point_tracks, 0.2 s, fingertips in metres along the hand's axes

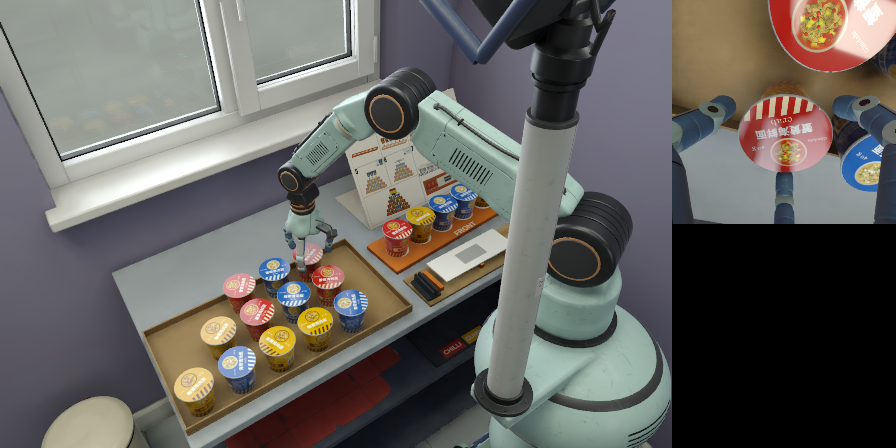R -72 75 1360, 4 76 65, -94 25 -23, 91, tips 0 -53 147, 47 27 146, -46 27 146. Base. Camera 1014, -4 -76 -65
0: (303.1, 216.6, 1.282)
1: (327.4, 246.8, 1.372)
2: (286.1, 258.2, 1.347)
3 thumb: (0.000, -0.053, 0.147)
4 index: (0.047, 0.027, 0.146)
5 middle: (-0.046, 0.027, 0.146)
base: (0.000, 0.000, 0.000)

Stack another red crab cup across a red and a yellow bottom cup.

0: (303.5, 220.1, 1.288)
1: (327.7, 249.9, 1.379)
2: (286.5, 261.3, 1.354)
3 thumb: (0.000, -0.054, 0.147)
4 index: (0.046, 0.027, 0.146)
